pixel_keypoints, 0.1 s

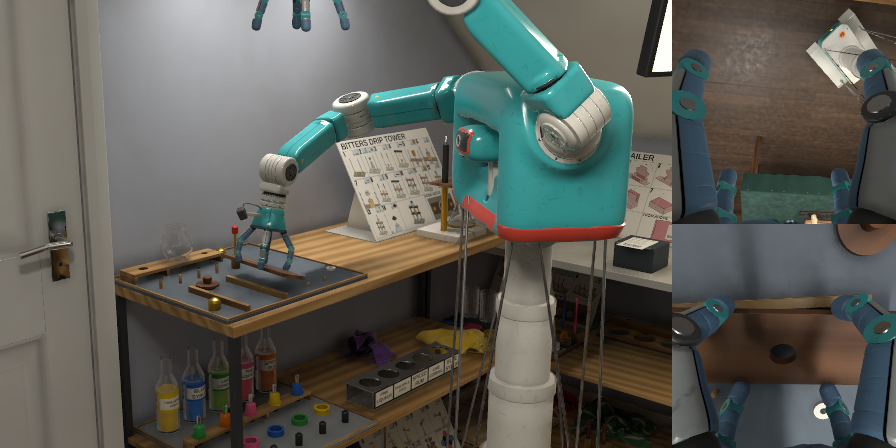R -168 87 2040, -17 98 7, -1 -7 100, 97, tips 0 -55 124, 53 0 123, 0 55 123, -53 0 123. L -57 -329 1460, 0 97 24, -14 -24 96, 126, tips 0 73 123, 73 0 123, 0 -73 123, -73 0 123. Base. Camera 1493, 0 -97 -24

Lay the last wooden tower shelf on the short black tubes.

R442466506431546511436538503t500515500i477500499m500476500r523500498 L464113500m500500500 B500500500
